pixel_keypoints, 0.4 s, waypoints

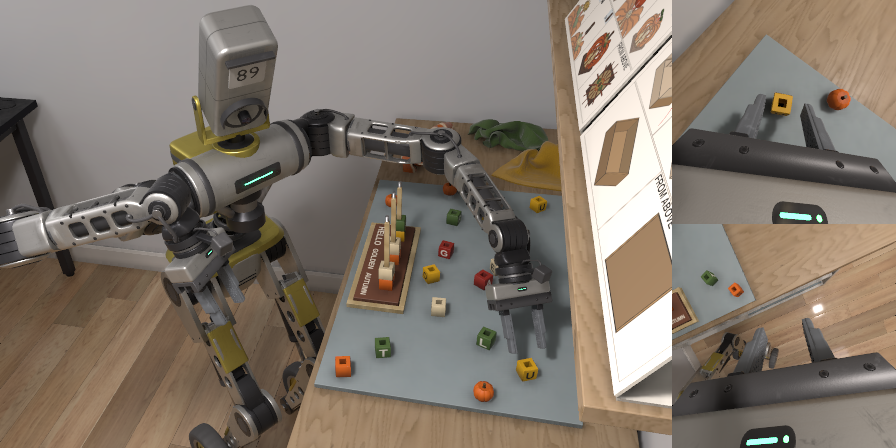R -178 136 1102, 38 82 42, -40 56 -73, 47. L 363 229 1271, 15 99 -6, -98 14 -13, 47. Base. Camera 1027, -4 -81 -59

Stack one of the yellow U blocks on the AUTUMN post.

R358534500 L678620510673716510705706511 B500500500
